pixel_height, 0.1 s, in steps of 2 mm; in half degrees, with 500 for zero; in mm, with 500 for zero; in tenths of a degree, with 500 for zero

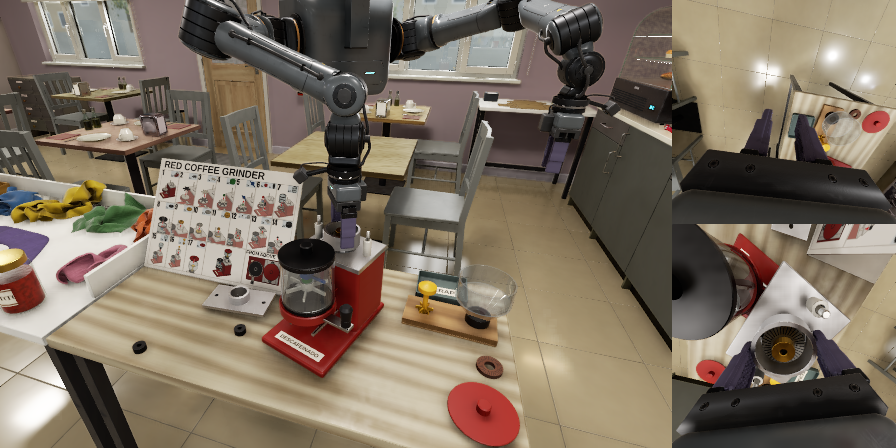R 17 381 679, -1 100 -1, -22 0 97, 78. L 511 266 809, 0 100 0, -30 0 -96, 34. Base. Camera 1344, 0 47 88, 100 -1 0

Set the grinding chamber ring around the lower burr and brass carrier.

R341234479500500500495 L550164539500500500500
